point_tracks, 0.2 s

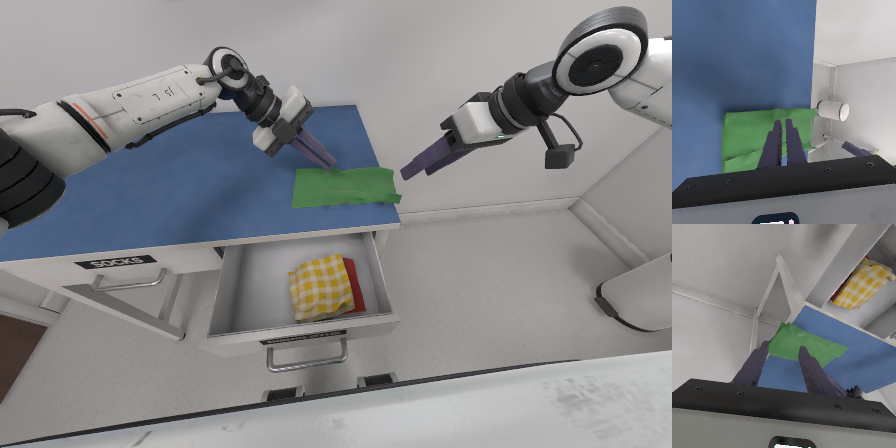R 169 -109 464, -38 25 89, -87 24 -43, 55. L -18 -147 550, 64 38 67, 73 -59 -36, 8. Base. Head -7 52. Camera 1148, 0 -62 -78
0: (472.4, 133.7, 0.357)
1: (431.2, 166.6, 0.481)
2: (404.8, 171.8, 0.448)
10: (289.2, 129.1, 0.469)
11: (331.9, 157.7, 0.545)
12: (323.6, 165.7, 0.555)
base: (0.000, 0.000, 0.000)
head: (-0.121, 0.901)

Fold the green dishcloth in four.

0: (474.6, 133.3, 0.358)
1: (431.3, 165.3, 0.482)
2: (406.9, 173.2, 0.447)
10: (285.0, 128.0, 0.459)
11: (328.1, 157.0, 0.538)
12: (319.0, 166.6, 0.546)
